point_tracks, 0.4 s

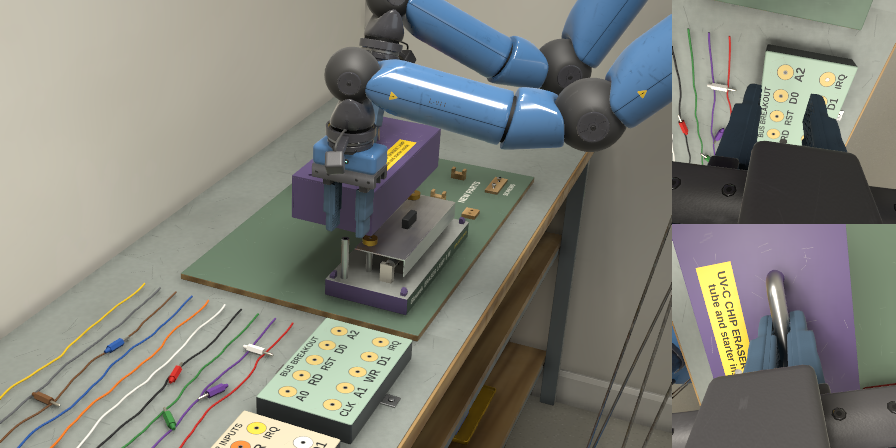R 47 -144 1707, -17 97 15, -91 -21 36, 11. L 17 -1 1518, -2 89 45, 91 21 -37, 36. Base. Camera 873, 2 -89 -45
0: (377.1, 59.8, 1.689)
1: (373.1, 135.7, 1.701)
2: (355.4, 132.1, 1.712)
10: (349.3, 145.1, 1.464)
11: (364.7, 226.5, 1.508)
12: (329.2, 218.3, 1.528)
base: (0.000, 0.000, 0.000)

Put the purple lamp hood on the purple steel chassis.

0: (411.9, 69.6, 1.670)
1: (404.7, 145.6, 1.684)
2: (393.1, 143.3, 1.691)
10: (349.8, 144.9, 1.464)
11: (365.0, 226.3, 1.507)
12: (329.5, 218.1, 1.528)
